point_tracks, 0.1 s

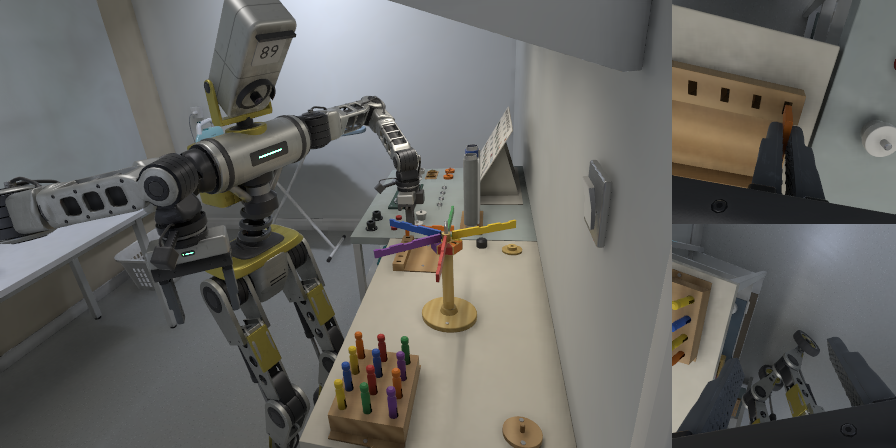R -200 130 666, 13 91 39, -96 22 -18, 74. L 231 5 1315, 14 91 40, 31 -42 85, 5. Base. Camera 628, -13 -91 -40
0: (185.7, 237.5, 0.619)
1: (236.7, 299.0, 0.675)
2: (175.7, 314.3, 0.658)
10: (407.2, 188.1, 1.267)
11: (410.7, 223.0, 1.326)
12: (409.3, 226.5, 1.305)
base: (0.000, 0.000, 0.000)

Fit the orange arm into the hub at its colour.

10: (407.0, 185.8, 1.264)
11: (410.4, 221.2, 1.321)
12: (409.3, 224.0, 1.304)
